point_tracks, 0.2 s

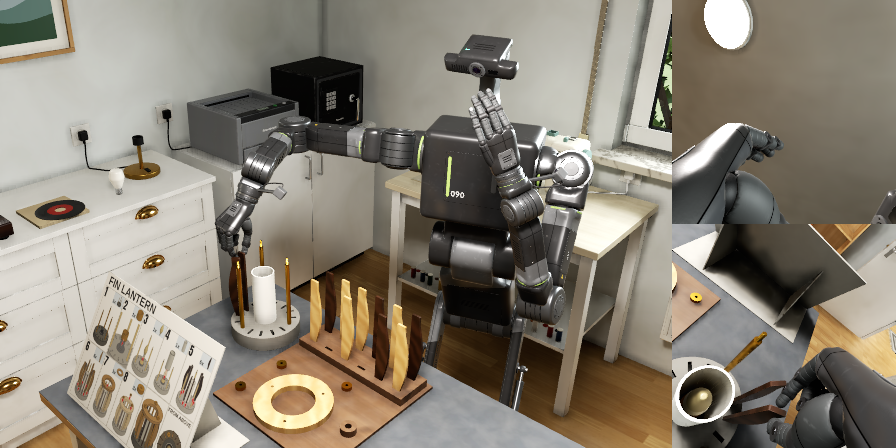R -247 74 1742, 5 85 52, -70 40 -58, 4, tips 15 33 124, 16 61 125, 6 44 74, -10 40 66, -22 40 59. L 328 -245 1477, -34 -81 47, 22 42 88, 96, tips 15 12 123, 21 -106 124, 4 -106 125, -13 -107 122, -28 -104 102. Base. Camera 1885, 0 -90 -44
0: (232.2, 211.5, 1.679)
1: (242.2, 249.7, 1.749)
2: (234.7, 253.8, 1.735)
3: (0.015, 0.033, 0.124)
4: (0.016, 0.061, 0.125)
5: (0.006, 0.044, 0.074)
6: (-0.010, 0.040, 0.066)
7: (-0.022, 0.040, 0.059)
10: (512.2, 152.4, 1.421)
11: (487.0, 124.6, 1.528)
12: (485.9, 94.4, 1.426)
13: (0.015, 0.012, 0.123)
14: (0.021, -0.106, 0.124)
15: (0.004, -0.106, 0.125)
16: (-0.013, -0.107, 0.122)
17: (-0.028, -0.104, 0.102)
base: (0.000, 0.000, 0.000)

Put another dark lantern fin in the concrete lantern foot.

0: (231.7, 205.2, 1.672)
1: (242.1, 244.1, 1.741)
2: (234.4, 248.2, 1.726)
3: (0.015, 0.032, 0.124)
4: (0.016, 0.060, 0.125)
6: (-0.010, 0.041, 0.065)
7: (-0.021, 0.039, 0.060)
10: (512.2, 152.5, 1.421)
11: (487.0, 124.6, 1.528)
12: (485.9, 94.5, 1.426)
